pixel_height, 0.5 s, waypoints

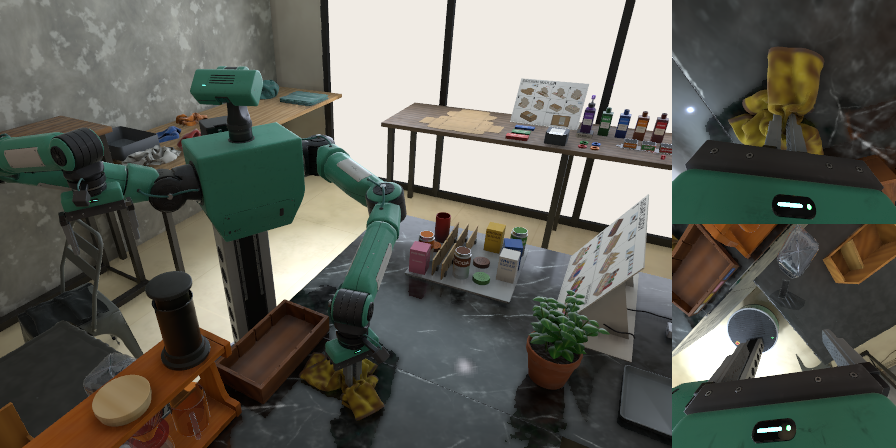R -512 508 859, 0 100 0, -87 0 -49, 110. L 14 833 754, -1 100 -1, -88 -1 -47, 8. Base. Camera 863, -1 49 87, 100 3 0

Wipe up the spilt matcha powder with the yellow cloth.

R106239355 L330369025501500500496 B500500500
